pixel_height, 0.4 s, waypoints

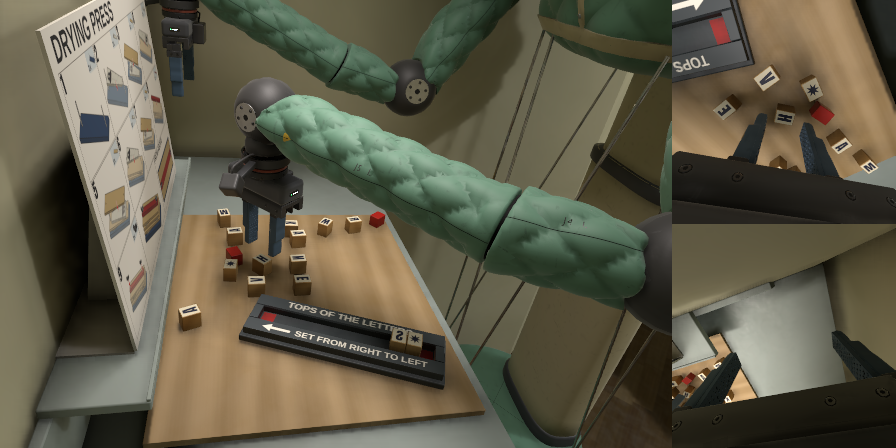R -276 272 959, 0 100 0, -9 0 100, 110. L -69 413 623, 0 100 0, -80 0 60, 41. Camera 487, 6 51 86, 99 -11 0

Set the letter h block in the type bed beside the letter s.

R183080214500500500500 L261256043500499500500
